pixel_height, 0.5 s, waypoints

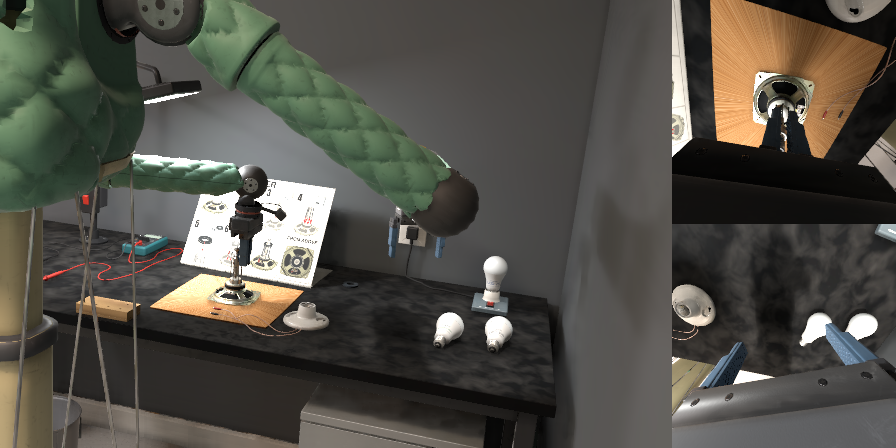R 233 459 1688, 0 100 0, 97 0 25, 110. L -192 549 1798, -2 100 0, -25 0 -97, 10. Base. Camera 659, 2 23 97, 100 -8 0

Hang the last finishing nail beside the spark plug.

R415252200 L237260125500486500503 B500500501
